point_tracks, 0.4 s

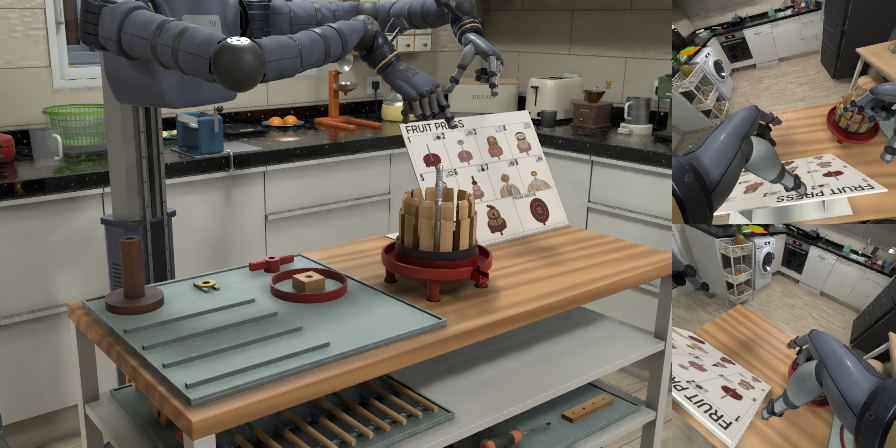R 190 -211 1558, 26 81 52, 74 18 -65, 71, tips 15 -12 123, 15 105 124, 7 43 74, -10 40 66, -21 39 60. L 299 -294 1660, -29 96 -6, -74 -18 65, 70, tips 15 12 123, 15 -103 125, 6 -43 74, -10 -40 66, -22 -39 60. Base. Camera 499, 0 -96 -27
0: (415.6, 66.6, 1.496)
1: (409.7, 118.4, 1.588)
2: (446.1, 122.5, 1.529)
3: (0.015, -0.012, 0.123)
4: (0.015, 0.105, 0.124)
5: (0.007, 0.043, 0.074)
6: (-0.010, 0.040, 0.066)
7: (-0.021, 0.039, 0.060)
10: (486.8, 37.0, 1.668)
11: (454.5, 87.3, 1.689)
12: (489.8, 89.9, 1.631)
13: (0.015, 0.012, 0.123)
14: (0.015, -0.103, 0.125)
15: (0.006, -0.043, 0.074)
16: (-0.010, -0.040, 0.066)
17: (-0.022, -0.039, 0.060)
base: (0.000, 0.000, 0.000)

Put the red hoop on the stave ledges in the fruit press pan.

0: (391.8, 85.3, 1.448)
1: (386.2, 137.3, 1.541)
2: (423.7, 142.2, 1.483)
3: (0.014, -0.012, 0.123)
5: (0.007, 0.044, 0.074)
6: (-0.010, 0.041, 0.066)
7: (-0.021, 0.039, 0.059)
10: (463.0, 57.2, 1.622)
11: (430.2, 108.7, 1.643)
12: (466.4, 112.3, 1.586)
14: (0.015, -0.106, 0.124)
17: (-0.021, -0.039, 0.059)
